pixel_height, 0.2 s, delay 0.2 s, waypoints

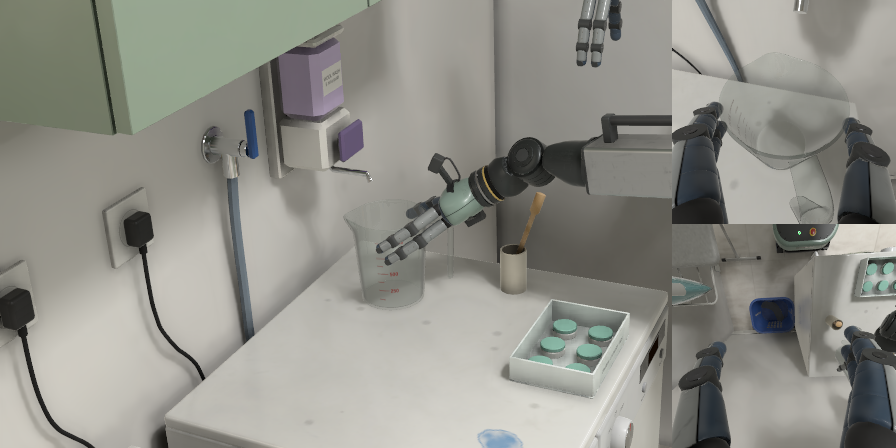R 388 512 1738, 0 100 0, -48 0 -88, 126, tips 0 -75 146, 12 74 147, -12 74 147. L 50 754 1604, -80 53 27, 31 0 95, 126, tips 0 75 145, 12 -74 147, -12 -73 147. Camera 871, -3 42 91, 100 7 0

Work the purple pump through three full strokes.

R602043360 L420220137500499500500t500498500i500501500m500501500
